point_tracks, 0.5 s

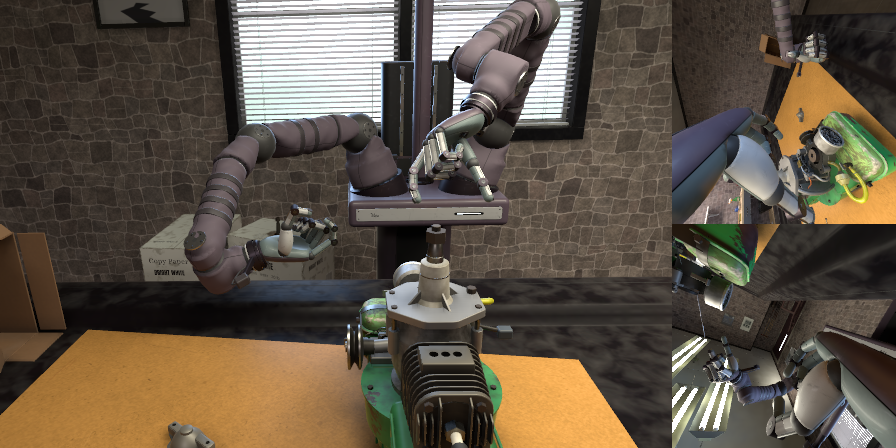R -30 -22 991, 56 -76 -33, 80 39 45, 16, tips 15 19 121, 16 65 122, 7 35 79, -9 32 70, -22 32 62. L 197 -48 849, 2 95 -31, 100 -2 1, 72, tips 15 18 140, 14 -103 140, 7 -35 80, -9 -32 70, -22 -32 63. Camera 1316, -3 -95 -32
0: (288.1, 256.6, 1.031)
1: (312.6, 208.0, 0.983)
2: (327.3, 215.2, 0.999)
3: (0.015, 0.019, 0.121)
4: (0.016, 0.065, 0.122)
5: (0.007, 0.035, 0.079)
6: (-0.009, 0.032, 0.070)
7: (-0.022, 0.032, 0.062)
10: (445.1, 131.2, 0.886)
11: (478.6, 193.8, 0.849)
12: (424.6, 195.0, 0.848)
13: (0.015, 0.018, 0.140)
14: (0.014, -0.103, 0.140)
15: (0.007, -0.035, 0.080)
16: (-0.009, -0.032, 0.070)
17: (-0.022, -0.032, 0.063)

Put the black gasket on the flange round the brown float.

0: (288.1, 256.6, 1.031)
1: (312.5, 208.1, 0.983)
2: (327.2, 215.2, 0.999)
10: (451.0, 117.7, 0.896)
11: (484.3, 179.2, 0.860)
12: (431.2, 180.4, 0.859)
13: (0.015, 0.017, 0.140)
14: (0.015, -0.103, 0.140)
15: (0.007, -0.035, 0.079)
16: (-0.009, -0.032, 0.069)
17: (-0.022, -0.031, 0.062)
